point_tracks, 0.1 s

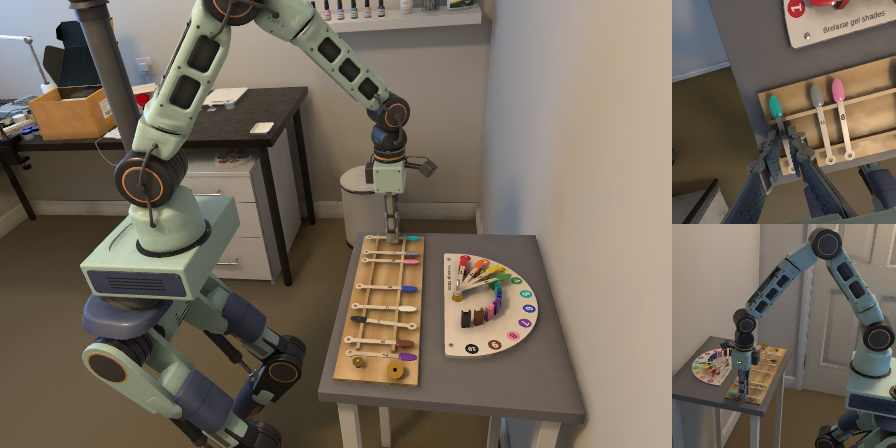R 127 17 1091, 10 84 54, -17 55 -82, 14. Base. Camera 648, -10 -84 -54
0: (390.0, 182.9, 1.027)
1: (392.5, 226.3, 1.105)
2: (391.3, 234.8, 1.077)
base: (0.000, 0.000, 0.000)

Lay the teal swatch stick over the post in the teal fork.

0: (390.0, 182.8, 1.027)
1: (392.3, 227.9, 1.099)
2: (391.6, 232.9, 1.083)
